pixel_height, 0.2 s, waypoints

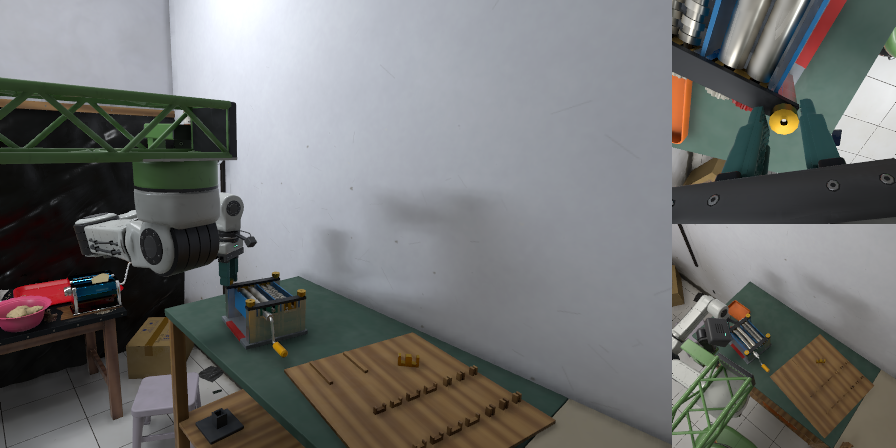R -308 432 1164, 0 100 0, -31 0 -95, 31. Base. Camera 569, 1 21 98, 100 -4 0

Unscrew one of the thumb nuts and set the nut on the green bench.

R228278137500555500500 B500500500
